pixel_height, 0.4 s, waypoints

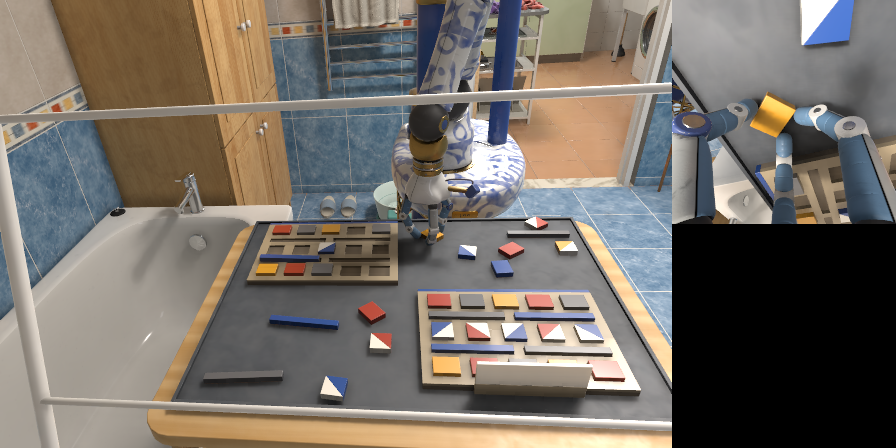R 149 566 865, 0 100 0, -81 0 -59, 37, tips 0 -38 147, 18 10 147, -18 10 146. Base. Camera 593, -4 52 85, 100 8 0

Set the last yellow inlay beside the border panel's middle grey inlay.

R426233028500500500480t500506499i494496497m506496497 B500500500
